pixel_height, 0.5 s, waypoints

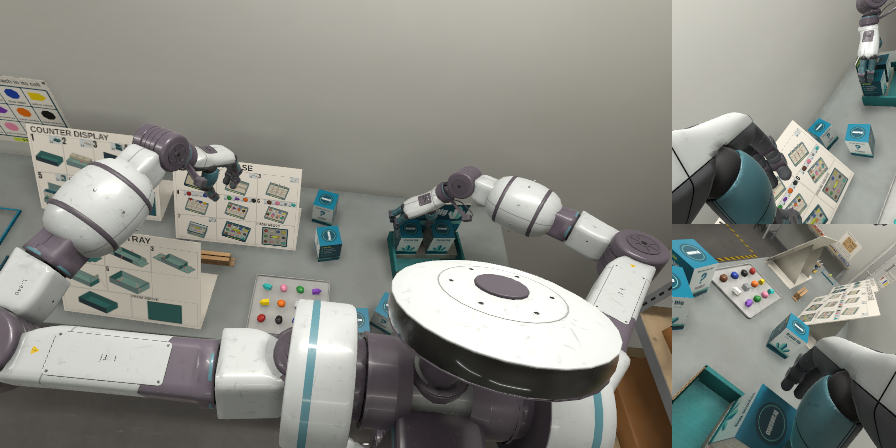R 360 1101 803, 8 98 17, -99 9 -5, 85, tips 21 5 153, 30 110 155, 5 110 155. L -217 854 703, 0 100 0, -56 0 -83, 37, tips 22 -29 153, 30 -87 155, 6 -87 155. Base. Camera 1269, 8 81 58, 100 -9 0

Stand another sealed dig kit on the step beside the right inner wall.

R412228232490516499514t500493500i500507500m500508500 L222187415t500500500m500501500 B500500500
